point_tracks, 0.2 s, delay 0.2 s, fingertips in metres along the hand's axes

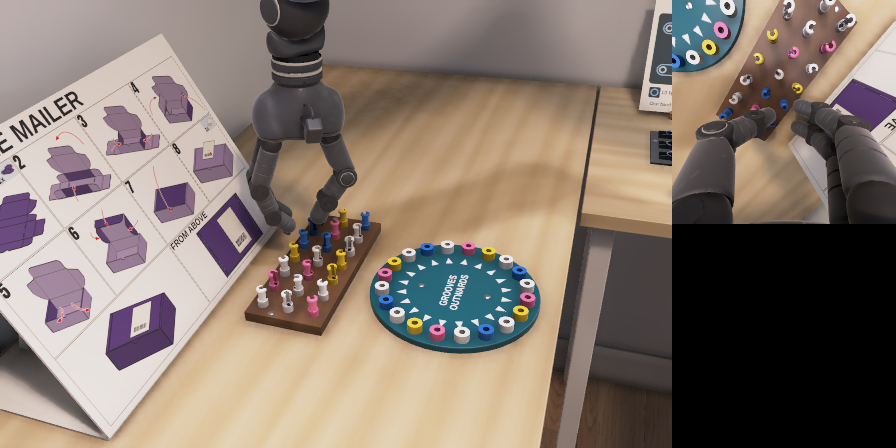R -44 -16 928, 1 87 49, -98 11 -18, 21, tips 0 -22 177, 15 21 178, -15 21 178. Base. Camera 538, -5 -85 -53
0: (297.9, 123.9, 0.868)
1: (316.1, 208.9, 0.931)
2: (285.4, 212.2, 0.924)
3 thumb: (0.000, -0.022, 0.177)
4 index: (0.015, 0.021, 0.178)
5 middle: (-0.015, 0.021, 0.178)
base: (0.000, 0.000, 0.000)

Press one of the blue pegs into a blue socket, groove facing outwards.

0: (298.3, 125.3, 0.869)
1: (316.6, 210.2, 0.932)
2: (285.5, 213.5, 0.924)
